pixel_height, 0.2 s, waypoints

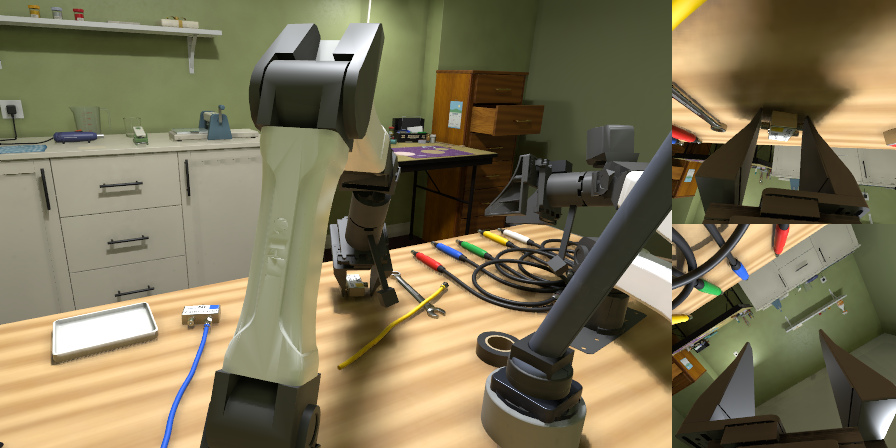R 311 238 803, -66 24 71, -74 -34 -58, 75. L 46 349 710, -8 86 51, -99 -2 -12, 46. Camera 363, 1 31 95, 100 -2 0

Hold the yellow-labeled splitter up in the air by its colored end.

L357289014499500500500
